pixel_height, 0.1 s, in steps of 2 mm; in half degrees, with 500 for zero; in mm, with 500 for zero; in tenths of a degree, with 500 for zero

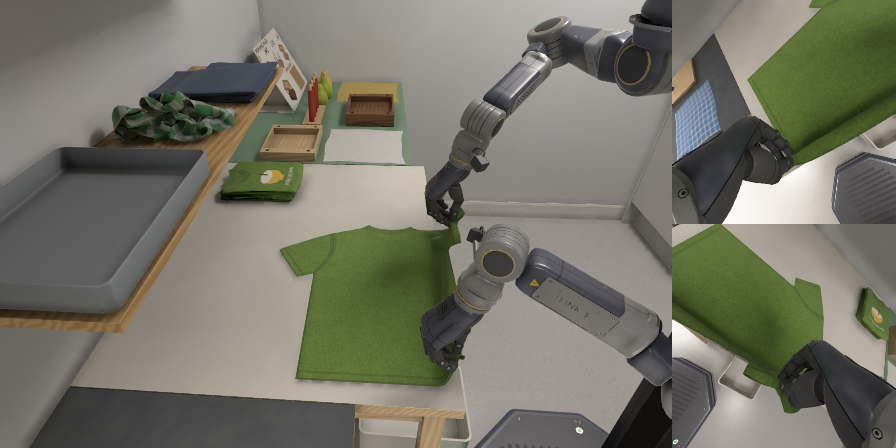R 252 576 831, 35 94 -4, -93 35 11, 0, tips 11 48 120, 17 58 125, 3 59 125, -12 53 122, -28 55 109. L 194 630 505, 35 94 -4, 93 -35 -9, 0, tips 17 -44 123, 22 -58 126, 5 -55 124, -12 -51 122, -28 -53 109. Base. Camera 1505, -1 57 82, 100 2 0

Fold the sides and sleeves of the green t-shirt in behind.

R444216467500495499500t509526485i503480491m502488495r500500500l500501500 L449349439500500499500t503468481i497523490m500508496r500500500l500500500 B500500500
